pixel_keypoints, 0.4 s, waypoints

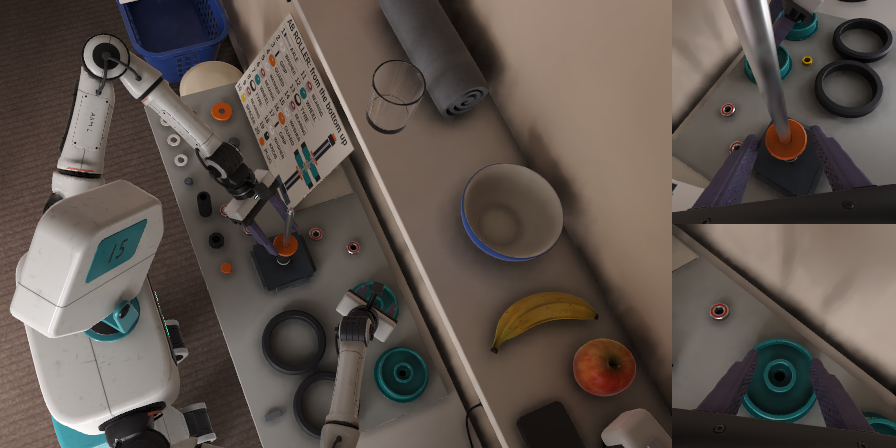R 102 183 1576, 24 -14 96, 83 55 -12, 67. L -126 31 1526, 42 64 65, -53 75 -40, 69. Base. Camera 1586, 13 -39 -91

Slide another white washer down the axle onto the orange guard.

R531631500 L397428495413498497432465492 B500500500
